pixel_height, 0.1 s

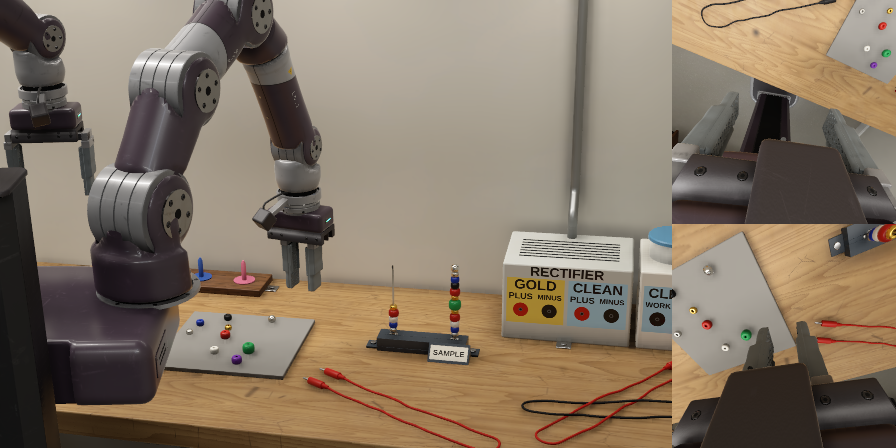R -74 694 1643, 1 100 1, 91 0 -43, 28. L -436 507 1586, 0 100 0, 100 0 -1, 94. Base. Camera 823, -1 34 94, 100 3 0

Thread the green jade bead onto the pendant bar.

R275298099500489500500 L053185316500500500500 B500500500
